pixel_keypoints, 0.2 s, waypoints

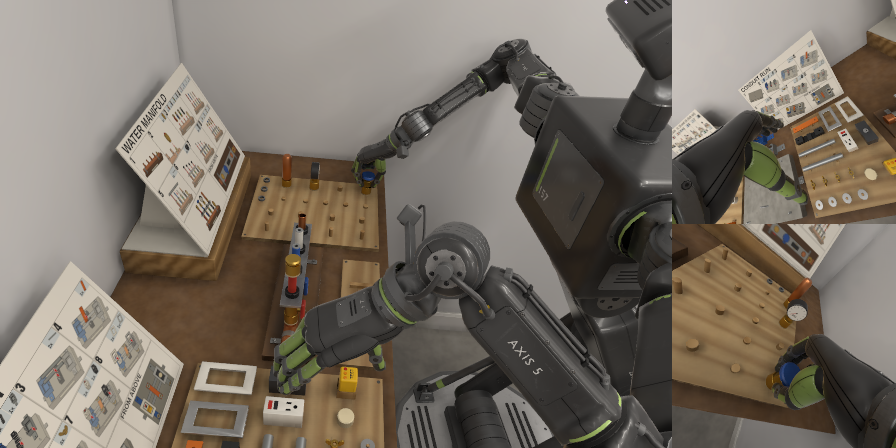R 89 -119 1401, -9 77 63, -97 -22 14, 16, tips 15 30 124, 24 60 125, 6 63 125, -10 40 59, -21 40 54. L -4 174 609, -7 77 64, 99 1 11, 96, tips 15 12 123, 21 -106 124, 4 -106 125, -13 -107 122, -28 -104 102. Base. Camera 1635, 8 -77 -64

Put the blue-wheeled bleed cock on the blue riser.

R536380498534436499527434497t500510498i499494498m500493497r500500499l500501498 L503611500541705500449709500 B500500500
